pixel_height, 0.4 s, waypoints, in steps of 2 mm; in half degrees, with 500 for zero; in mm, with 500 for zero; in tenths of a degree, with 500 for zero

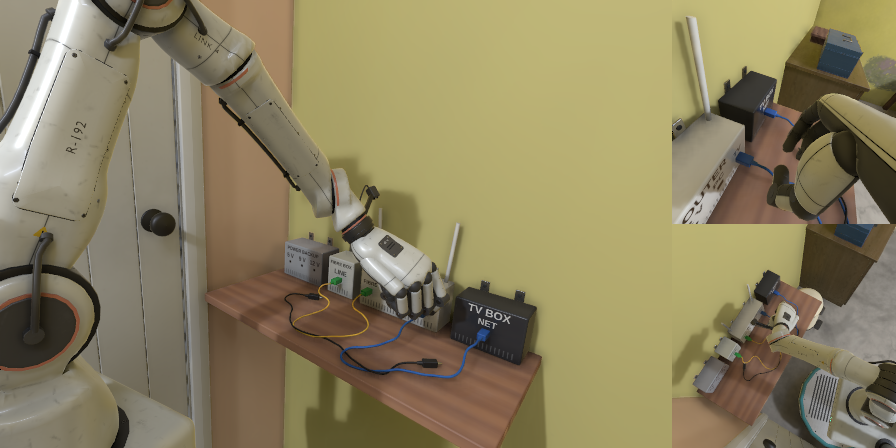R 172 331 680, 25 93 28, 77 -1 -64, 11, tips 24 44 154, 25 91 157, 9 61 105, -14 57 94, -31 55 84. Base. Camera 1228, 1 23 97, 100 -5 0

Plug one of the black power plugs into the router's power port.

R412319448502549502500t500499500i501500499m500500500r500500500l500500500 B500500500
